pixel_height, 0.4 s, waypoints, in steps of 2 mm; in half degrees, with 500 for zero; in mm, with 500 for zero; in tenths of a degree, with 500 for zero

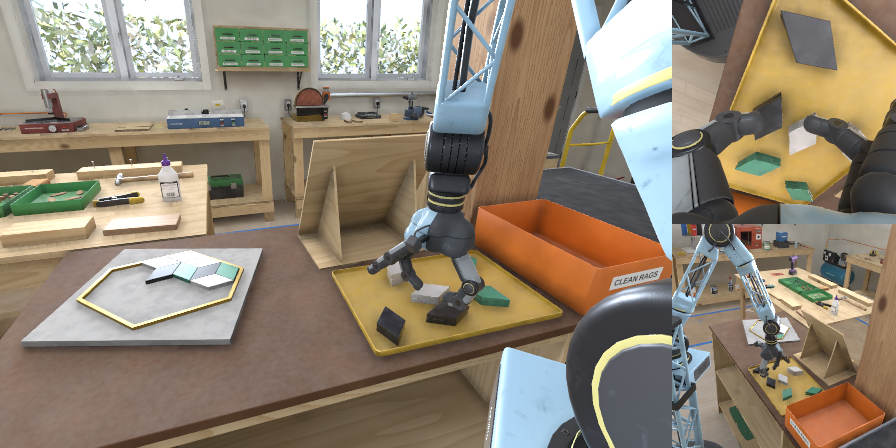R 186 390 579, -1 100 0, -68 -1 73, 46, tips 0 -36 158, 30 125 157, 0 34 161, -30 125 157. Base. Camera 1329, 0 39 92, 100 -1 0

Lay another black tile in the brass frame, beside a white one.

R449297465500498499501t500500500i500500500m500500500r500499501 B500500500
